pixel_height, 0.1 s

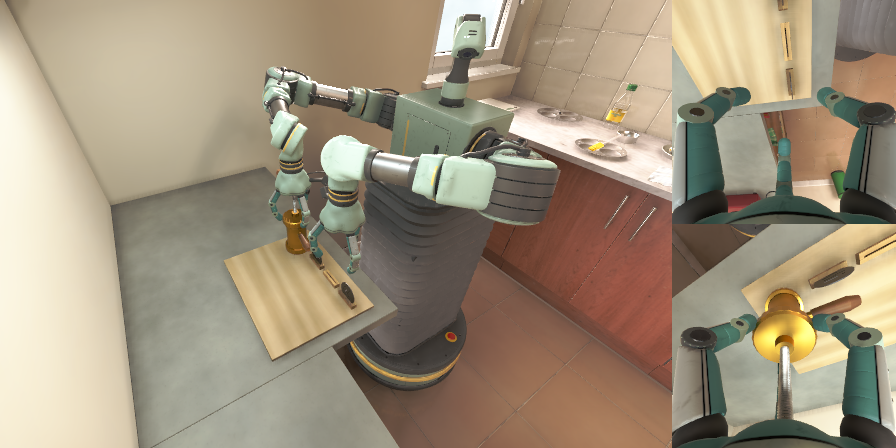R -107 540 730, 0 100 0, -43 0 -90, 70, tips 0 -43 147, 37 22 147, -38 22 146. L 20 499 530, 0 100 0, 58 0 81, 84, tips 0 50 146, 43 -25 146, -44 -24 146. Base. Camera 668, 1 61 79, 100 -2 0

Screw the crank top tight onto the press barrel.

R295217120500508500483t500534486i459476478m542475478 L340253168500500500501t500500500i500500500m500500500 B500500500
